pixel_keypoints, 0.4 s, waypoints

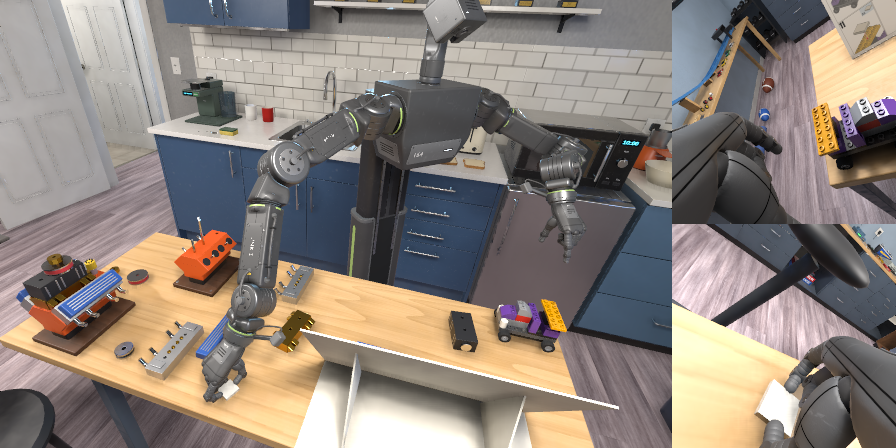R -224 345 691, -4 86 51, -65 37 -66, 16, tips 14 18 91, 15 58 92, 6 36 56, -8 34 51, -18 33 46. L 557 62 850, -3 86 51, -14 -51 85, 54, tips 13 6 104, 13 -84 105, 5 -36 62, -8 -34 55, -18 -33 50. Base. Camera 1508, 4 -86 -51

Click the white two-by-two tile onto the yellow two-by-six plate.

R384685495397737489388748503t500505498i501494498m500501497r500501497l500501498 L734473500705522503727549496t500500500i500500500m500500500l500500500 B500500500
